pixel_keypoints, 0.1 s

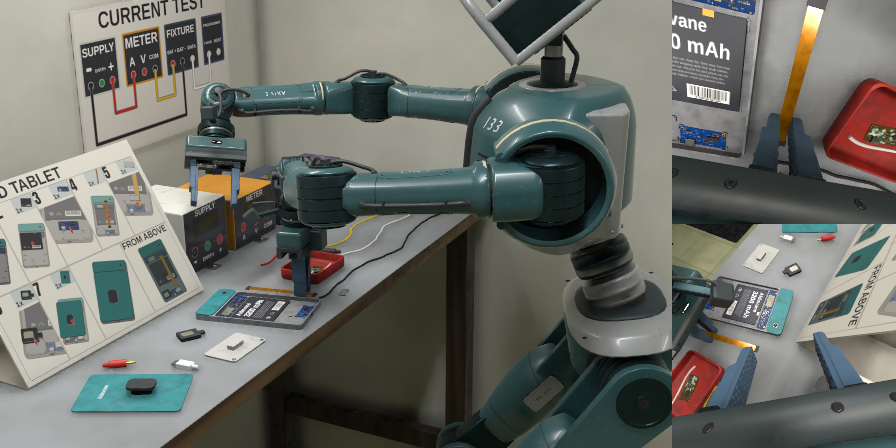R -220 -44 1858, 3 89 -46, -98 -6 -17, 60. L -60 113 1822, 3 95 32, 31 -31 90, 11. Base. Camera 704, -3 -95 -32

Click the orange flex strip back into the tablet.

R380378500 L463490498467583495464589500 B500500500
